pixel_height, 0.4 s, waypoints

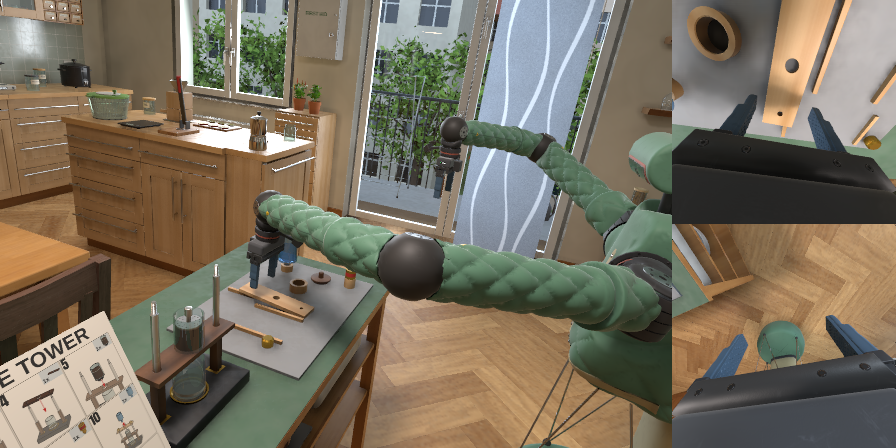R 406 400 1495, 0 100 0, 51 0 86, 110. L -143 590 1114, -6 100 2, -44 -1 -90, 72. Base. Camera 660, 3 35 94, 100 -10 0

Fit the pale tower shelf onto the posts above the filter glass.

R442190261 L260289032 B500500500
